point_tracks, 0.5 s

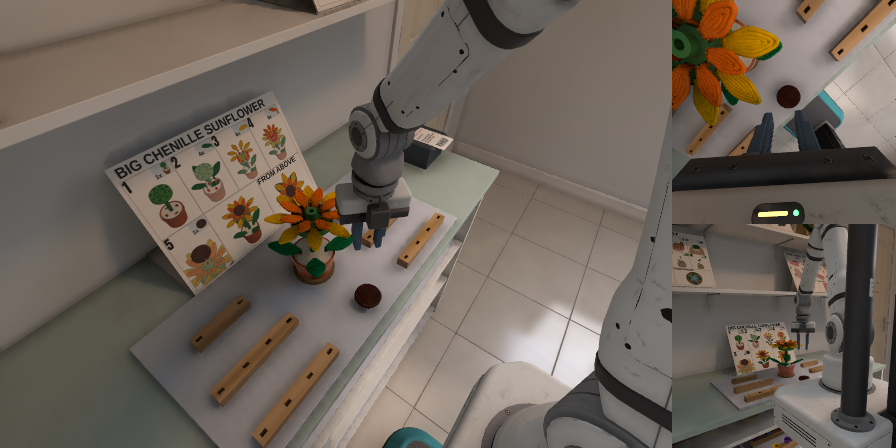R 55 30 617, -2 69 72, 98 -13 14, 26. Base. Camera 644, 2 -70 -71
0: (372.6, 188.0, 0.530)
1: (353.5, 241.5, 0.613)
2: (378.9, 238.0, 0.620)
base: (0.000, 0.000, 0.000)

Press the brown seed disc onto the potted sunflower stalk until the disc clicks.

0: (374.9, 223.4, 0.572)
1: (361.5, 275.9, 0.644)
2: (376.2, 261.2, 0.669)
